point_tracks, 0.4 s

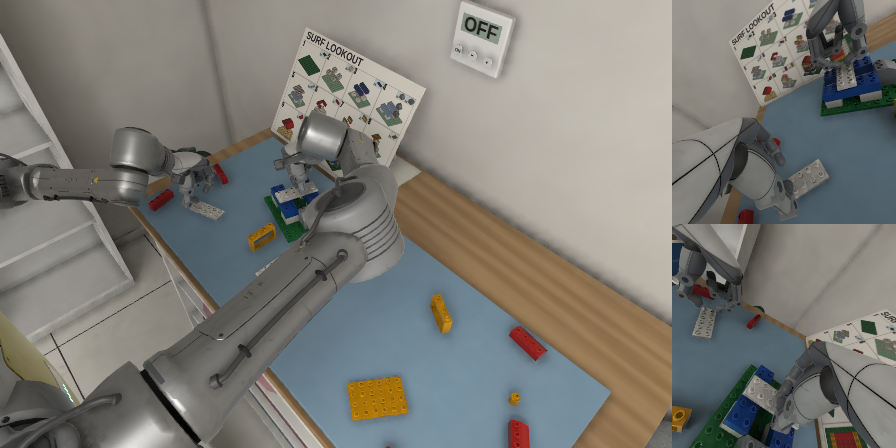R -90 -89 1051, 0 69 72, -43 -65 62, 0, tips 18 41 122, 19 62 123, 7 47 80, -11 43 71. L -317 -65 1061, 0 68 73, -43 66 -62, 11, tips 16 -31 122, 18 -70 124, 7 -47 80, -11 -44 72. Base. Camera 1585, 0 -69 -73
0: (293.0, 142.5, 0.964)
1: (298.0, 187.4, 1.044)
2: (294.7, 182.2, 1.057)
3: (0.018, 0.041, 0.122)
4: (0.019, 0.062, 0.123)
5: (0.007, 0.047, 0.080)
6: (-0.011, 0.043, 0.071)
10: (187.6, 154.8, 0.974)
11: (195.8, 199.5, 1.052)
12: (204.0, 191.3, 1.071)
13: (0.016, -0.031, 0.122)
14: (0.018, -0.070, 0.124)
15: (0.007, -0.047, 0.080)
16: (-0.011, -0.044, 0.072)
base: (0.000, 0.000, 0.000)

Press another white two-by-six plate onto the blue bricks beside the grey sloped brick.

0: (293.5, 147.3, 0.973)
1: (298.4, 191.5, 1.053)
2: (295.2, 186.3, 1.066)
3: (0.019, 0.046, 0.122)
4: (0.020, 0.058, 0.124)
5: (0.007, 0.047, 0.081)
10: (187.7, 154.8, 0.974)
11: (195.8, 199.6, 1.051)
12: (204.0, 191.3, 1.071)
15: (0.007, -0.047, 0.081)
